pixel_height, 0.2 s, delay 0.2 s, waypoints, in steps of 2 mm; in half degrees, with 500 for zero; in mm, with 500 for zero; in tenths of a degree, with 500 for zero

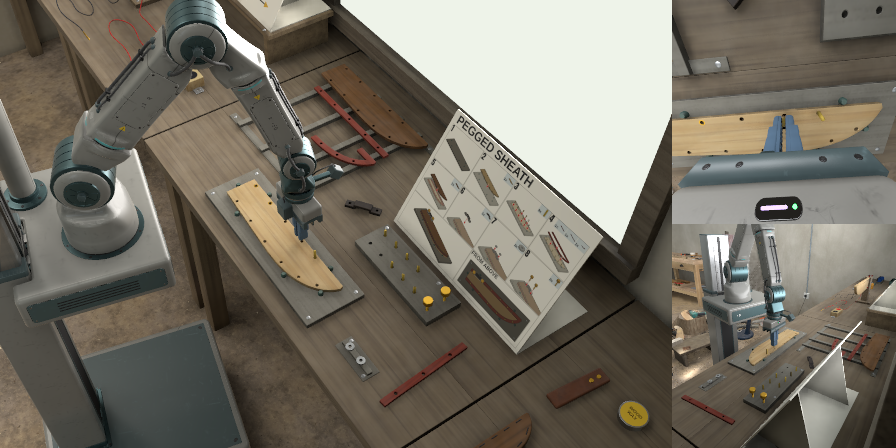R -86 1338 1157, 0 100 0, 55 0 -84, 5. Base. Camera 2190, -1 75 66, 100 1 0

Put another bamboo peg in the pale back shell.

R301232424500500500495 B500500501
